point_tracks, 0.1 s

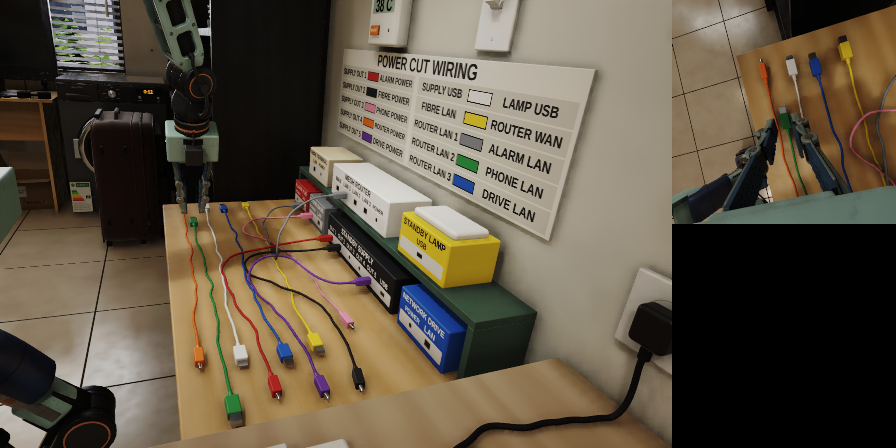R -309 -46 975, -19 76 63, 93 -6 35, 24. Camera 1129, 8 -93 -36
0: (191.3, 154.4, 0.899)
1: (181.1, 202.2, 0.967)
2: (202.4, 201.4, 0.982)

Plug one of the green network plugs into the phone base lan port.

0: (191.5, 163.0, 0.906)
1: (181.4, 209.9, 0.973)
2: (202.6, 209.0, 0.989)
